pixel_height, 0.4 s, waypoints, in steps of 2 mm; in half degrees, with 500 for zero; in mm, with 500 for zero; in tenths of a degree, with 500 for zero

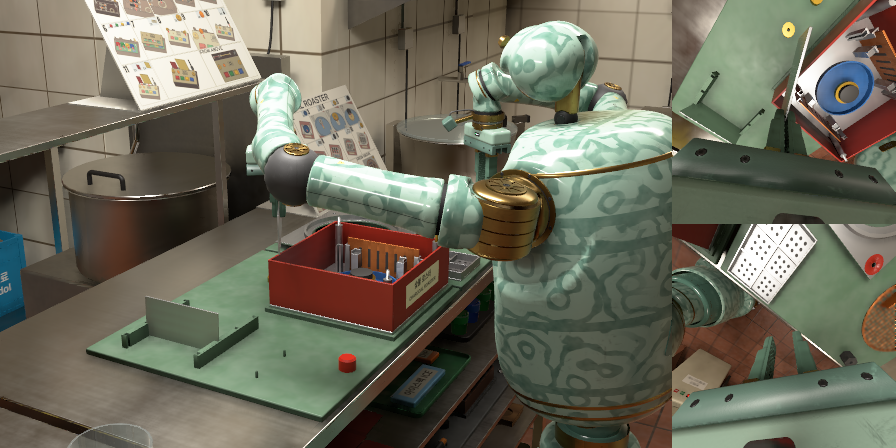R 315 530 1831, 1 100 0, -41 0 91, 25. L -111 508 1577, 0 100 -1, 100 0 3, 2. Base. Camera 1567, 0 32 95, 100 1 0

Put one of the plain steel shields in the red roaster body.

R484181518 L309207522501553500498 B500500500
